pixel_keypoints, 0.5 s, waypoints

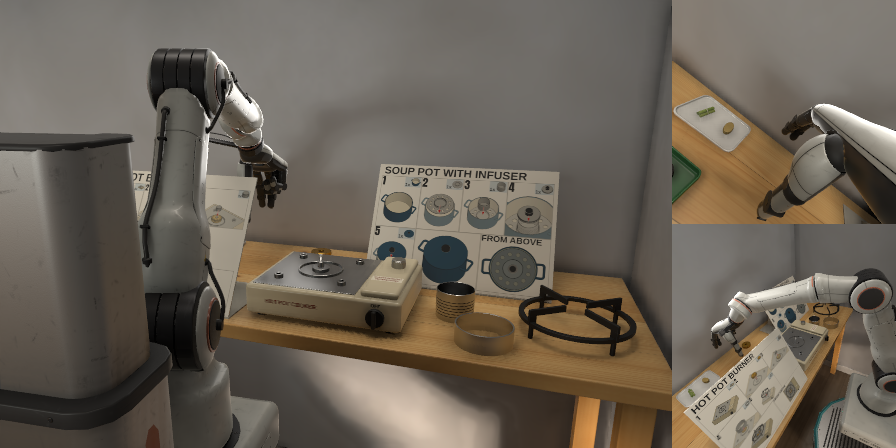R -212 -42 1410, -1 95 31, 22 -30 93, 130, tips 21 -9 177, 34 142 178, 9 142 178, -14 57 93, -30 55 84. Base. Camera 451, 0 -97 -25

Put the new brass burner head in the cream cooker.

R449426494425500506474485476t500499500i500500500m500500500r500500500l500500500 B500500500
